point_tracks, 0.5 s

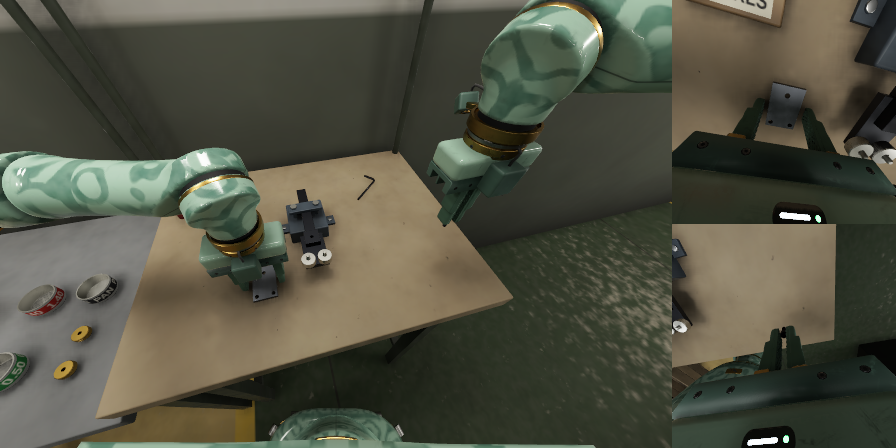R 181 -16 352, 0 65 76, 96 -21 17, 8. L -132 99 404, 0 65 76, 97 -19 17, 54. Base. Camera 391, 0 -65 -76
0: (490.1, 143.0, 0.261)
1: (441.8, 214.9, 0.350)
2: (457.6, 211.3, 0.355)
10: (240.8, 237.7, 0.313)
11: (282.3, 273.2, 0.410)
12: (240.5, 282.8, 0.398)
base: (0.000, 0.000, 0.000)

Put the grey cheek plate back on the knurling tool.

0: (490.0, 143.0, 0.261)
1: (444.2, 214.3, 0.351)
2: (455.3, 211.8, 0.354)
10: (241.9, 240.4, 0.317)
11: (276.2, 276.4, 0.412)
12: (248.3, 283.0, 0.403)
